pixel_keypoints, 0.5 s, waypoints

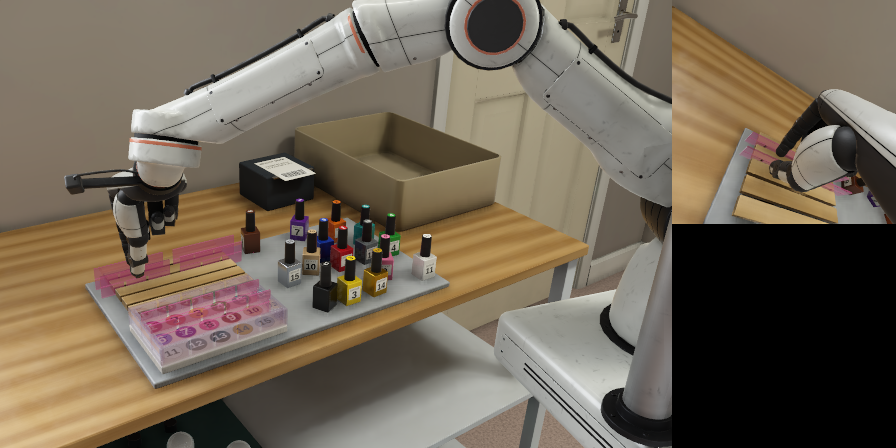R -313 56 1089, -9 86 49, -45 -48 76, 0, tips 22 51 177, 23 82 178, 8 62 105, -14 57 94, -31 56 84. Camera 593, 4 -90 -43

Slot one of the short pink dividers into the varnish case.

R297459504301565503298555504t500500500i500501500m500500500r500500500l500500500
